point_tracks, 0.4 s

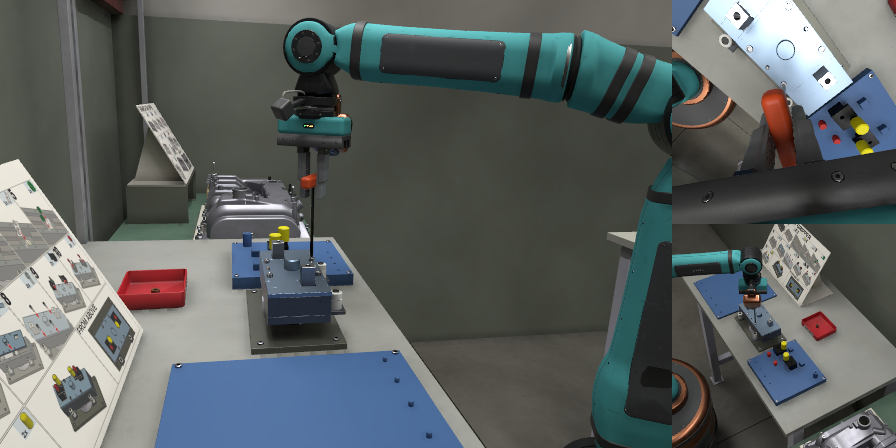R -38 -55 880, -3 97 23, -95 -11 31, 17. Camera 1241, 3 -97 -23
0: (313.6, 115.8, 0.852)
1: (322.4, 190.8, 0.874)
2: (301.4, 188.8, 0.886)

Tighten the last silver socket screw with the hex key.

0: (313.3, 115.8, 0.852)
1: (316.6, 189.3, 0.886)
2: (306.8, 190.3, 0.874)
